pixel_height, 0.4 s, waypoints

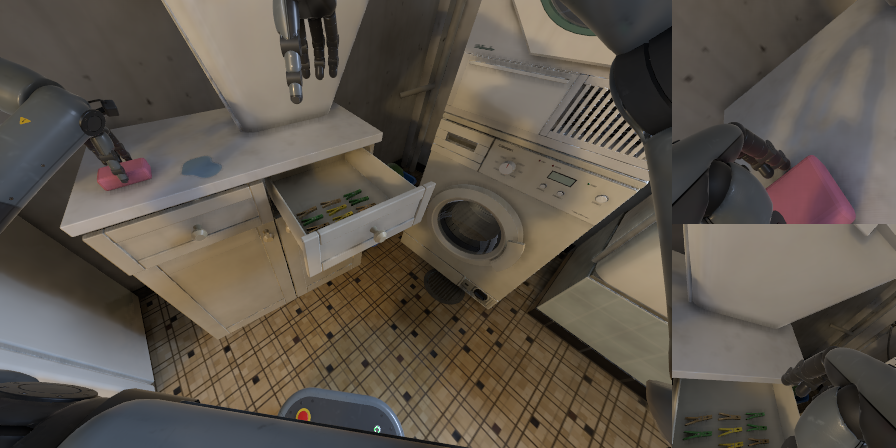R -46 103 393, 0 100 0, 12 0 99, 96, tips 17 -13 122, 29 106 124, 6 107 125, -18 107 121. L -522 307 473, -1 100 -1, 55 0 -84, 78, tips 17 -2 125, 28 -95 127, 6 -98 125, -17 -98 121. Camera 522, 0 74 68, 100 0 0

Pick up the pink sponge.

R305079419 L123169206499500499493t500491500i500503499m500506500r500501500
